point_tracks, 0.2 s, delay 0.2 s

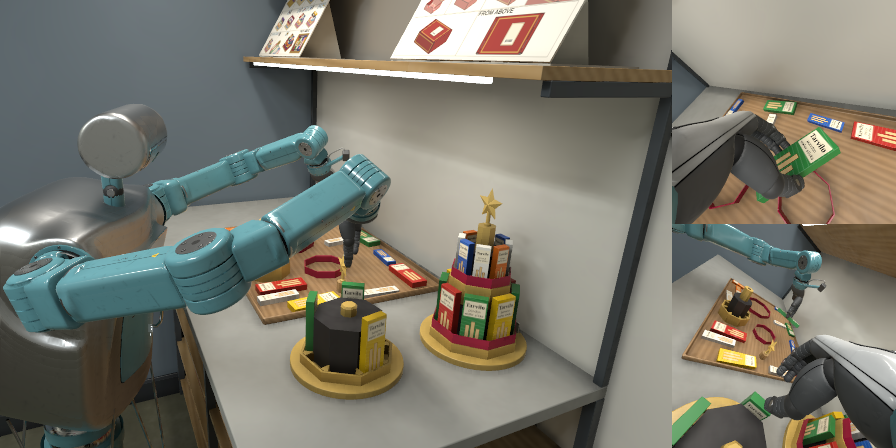R 26 58 960, -6 89 45, 9 -44 89, 36, tips 15 22 125, 22 72 126, 4 72 126. L 7 -27 1357, 16 99 1, -22 4 -97, 40, tips 15 -19 124, 21 -74 125, 4 -74 125. Base. Camera 568, 3 -95 -32
0: (352.9, 196.8, 0.906)
1: (347.3, 259.6, 0.935)
2: (349.1, 245.6, 0.985)
3: (0.015, 0.022, 0.125)
4: (0.022, 0.072, 0.126)
5: (0.004, 0.072, 0.126)
10: (330.3, 171.1, 1.357)
11: (335.0, 213.8, 1.328)
12: (339.6, 213.3, 1.387)
13: (0.015, -0.019, 0.124)
14: (0.021, -0.074, 0.125)
15: (0.004, -0.074, 0.125)
base: (0.000, 0.000, 0.000)

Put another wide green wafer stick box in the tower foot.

0: (349.7, 182.7, 0.868)
1: (341.4, 244.0, 0.918)
2: (341.3, 226.1, 0.962)
10: (329.0, 167.9, 1.277)
11: (333.0, 211.7, 1.240)
12: (341.6, 212.7, 1.280)
13: (0.015, -0.029, 0.122)
14: (0.021, -0.067, 0.124)
15: (0.004, -0.070, 0.124)
